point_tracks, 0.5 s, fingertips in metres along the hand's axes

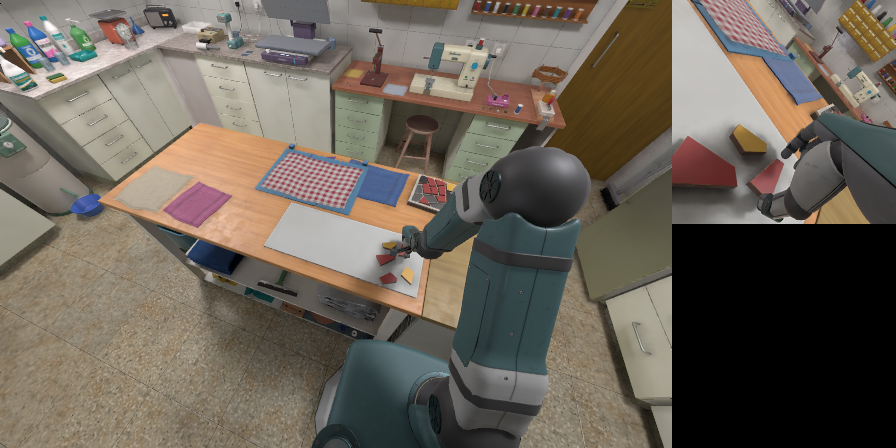R 248 84 862, 4 59 81, 7 -81 58, 34, tips 15 13 124, 15 81 125, 6 44 74. Base. Head 19 53. Camera 772, 0 -60 -80
0: (411.0, 227.4, 0.765)
1: (404.5, 253.0, 0.846)
2: (403.1, 240.0, 0.877)
3 thumb: (0.015, 0.013, 0.124)
4 index: (0.015, 0.081, 0.125)
5 middle: (0.006, 0.044, 0.074)
base: (0.000, 0.000, 0.000)
head: (0.337, 0.926)

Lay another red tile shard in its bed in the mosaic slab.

0: (411.2, 228.5, 0.771)
1: (403.8, 251.7, 0.857)
2: (403.1, 243.0, 0.878)
3 thumb: (0.016, 0.017, 0.124)
4 index: (0.016, 0.076, 0.125)
5 middle: (0.006, 0.044, 0.071)
